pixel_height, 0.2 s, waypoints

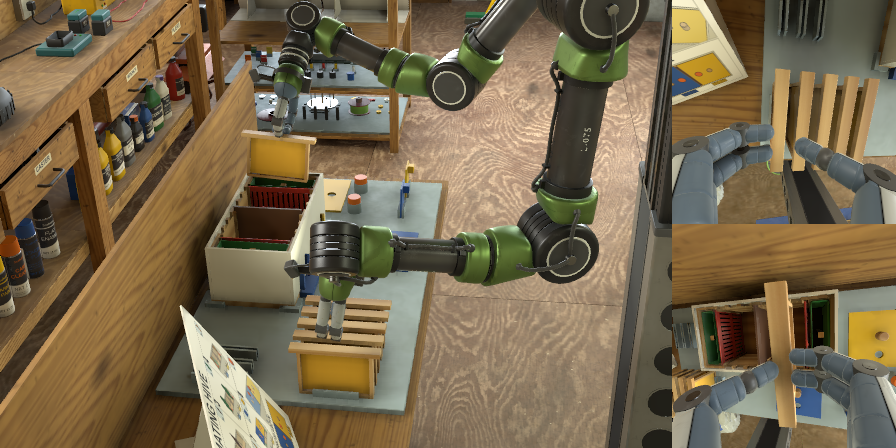R -152 823 1830, -23 96 -16, 13 20 97, 10, tips 0 -14 129, 12 13 131, -12 14 130. L -42 930 1303, -11 98 17, 19 -14 97, 20, tips 0 19 129, 12 -18 131, -12 -18 131. Base. Camera 1089, -2 49 87, 100 4 0

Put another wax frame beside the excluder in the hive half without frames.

R277140251501500500490t500508494i500493497m500496499 L332324159500500500501t500501501i500500500m500500500 B500500500
